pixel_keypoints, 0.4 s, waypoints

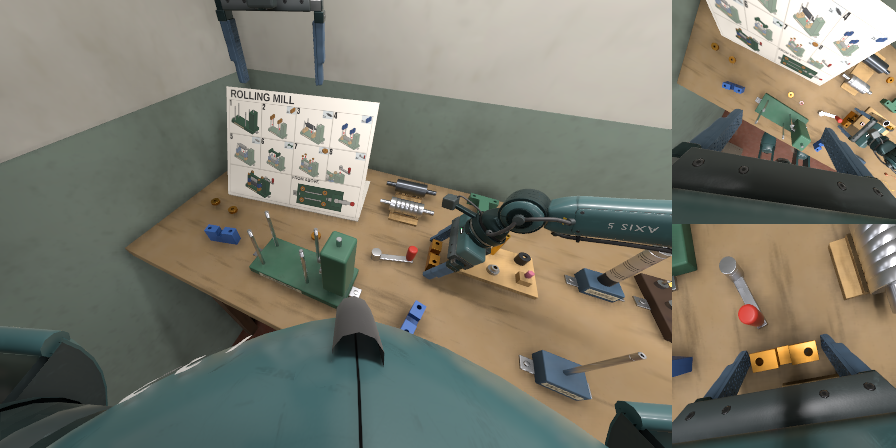R 233 77 538, -38 47 79, 40 -69 60, 97. L -86 -234 350, -1 67 74, 100 6 -4, 110. Base. Head 4 48. Camera 469, 0 -67 -74

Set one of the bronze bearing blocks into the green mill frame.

R638514499593567519598527483 L426117500 E500499
